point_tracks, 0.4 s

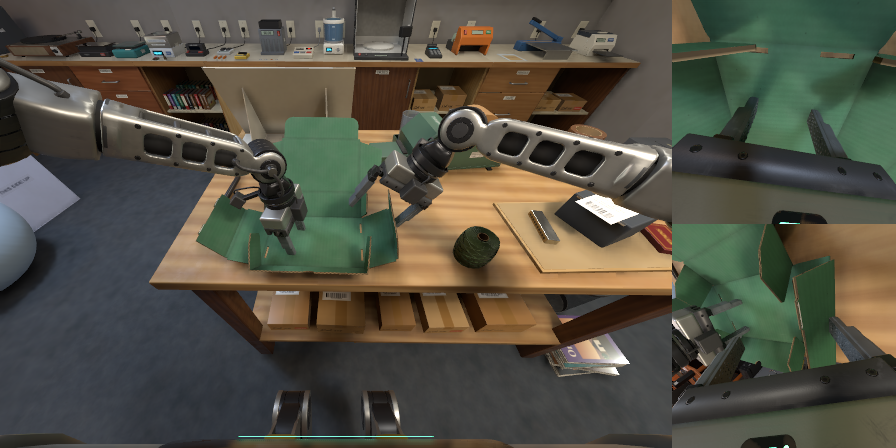R 88 -28 479, -51 56 66, 86 35 36, 110. L -96 33 538, 13 68 73, 20 -73 65, 65. Base. Head 0 49. Camera 441, 0 -66 -75
0: (418.5, 169.5, 0.400)
1: (350.9, 197.8, 0.455)
2: (399.4, 220.7, 0.502)
10: (279.5, 199.0, 0.450)
11: (300.2, 223.6, 0.565)
12: (288.9, 251.1, 0.510)
base: (0.000, 0.000, 0.000)
head: (0.000, 0.849)

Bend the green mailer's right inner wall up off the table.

0: (401.8, 164.5, 0.394)
1: (340.5, 199.4, 0.460)
2: (394.3, 217.1, 0.496)
10: (280.4, 202.5, 0.457)
11: (301.2, 226.2, 0.571)
12: (290.1, 253.5, 0.516)
head: (-0.002, 0.848)
